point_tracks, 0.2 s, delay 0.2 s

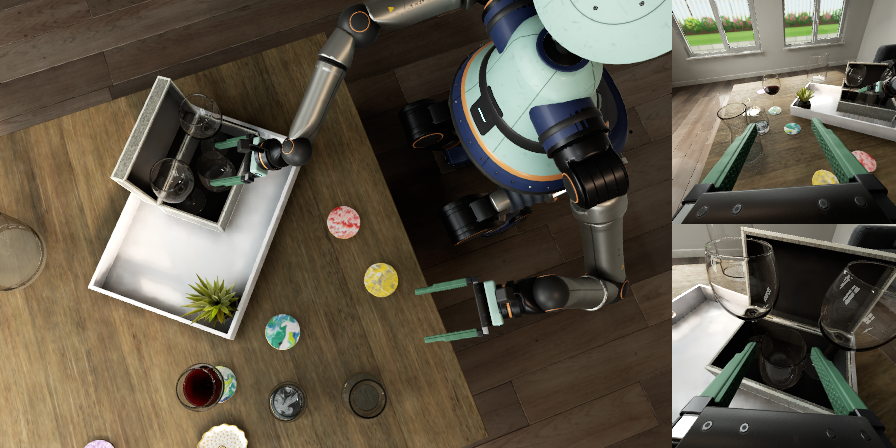R -273 -140 1351, -83 7 55, 7 -97 24, 80. L 173 174 1112, -94 21 26, -16 -96 21, 80. Camera 1422, 1 -23 -97
0: (256.9, 156.2, 1.286)
1: (215.1, 183.5, 1.339)
2: (220.3, 142.9, 1.363)
10: (488.6, 302.7, 1.081)
11: (420.4, 288.1, 1.123)
12: (430.5, 340.2, 1.102)

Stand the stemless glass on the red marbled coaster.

0: (249.2, 157.1, 1.299)
1: (208.0, 184.2, 1.352)
2: (213.3, 144.1, 1.376)
